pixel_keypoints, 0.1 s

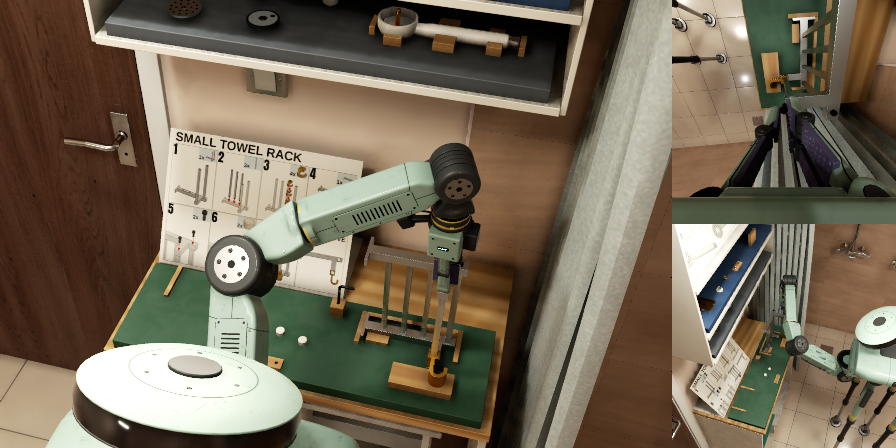R 186 93 1453, 3 69 73, 32 -69 64, 8. Base. Camera 1375, 1 -72 -69

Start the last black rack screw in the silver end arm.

R621503511613584510616571507 B500500500
